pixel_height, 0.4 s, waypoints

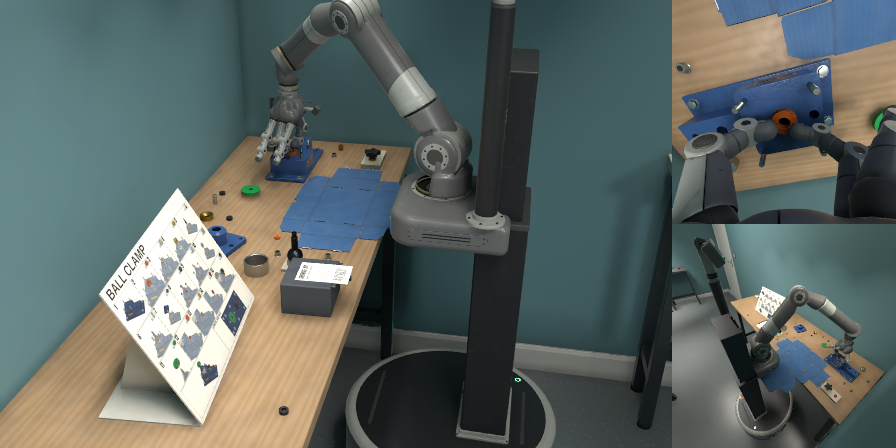R -144 884 2226, 0 100 0, -49 0 -87, 15, tips 0 -20 158, 30 125 157, 0 18 159, -30 125 157. Base. Camera 953, 0 45 89, 100 1 0

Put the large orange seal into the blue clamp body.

R290150066500500500503t500500500i500500500m500502502r500501500 B500500500
